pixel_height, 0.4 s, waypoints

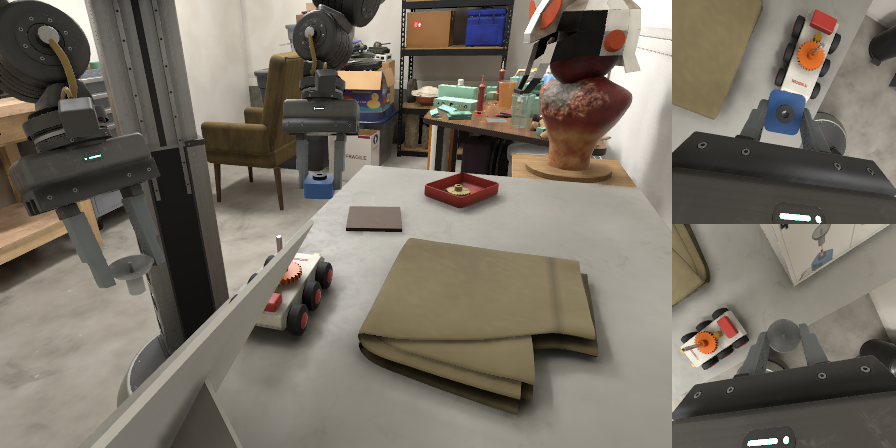R -214 213 374, 28 94 -22, -62 0 -79, 42. L -31 221 628, -5 94 -35, -99 0 15, 43. Base. Camera 373, -1 42 91, 100 3 0

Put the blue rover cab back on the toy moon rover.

R128264160500500500490 L279212144500517500490 B500500500
